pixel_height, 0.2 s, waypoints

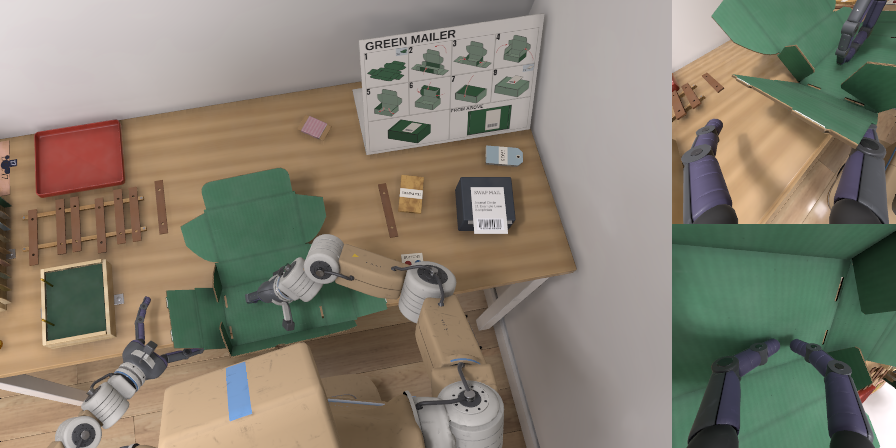R -165 1416 343, -44 90 6, -88 -42 -21, 11, tips 0 -13 145, 0 15 147. L -347 1391 284, 40 47 78, 82 19 -54, 126, tips 0 80 142, 0 -81 143. Base. Camera 1438, 0 94 35, 100 0 0

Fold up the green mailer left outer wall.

R263299013501500500522t500478506i500501501 L189308072505513508500t500500500i500500500 B501501500
